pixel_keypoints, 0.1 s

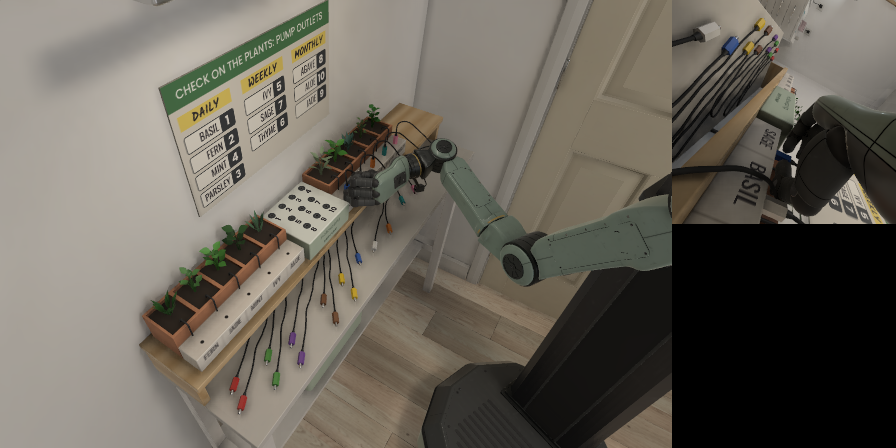R 21 -95 1108, -95 -6 31, -27 65 -71, 4, tips 22 40 128, 24 74 130, 8 52 88, -13 48 79. Base. Camera 884, 0 -70 -72

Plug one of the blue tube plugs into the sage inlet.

R555446499511438501507448496t500496501i500501500m500500500r500500501 B500500500
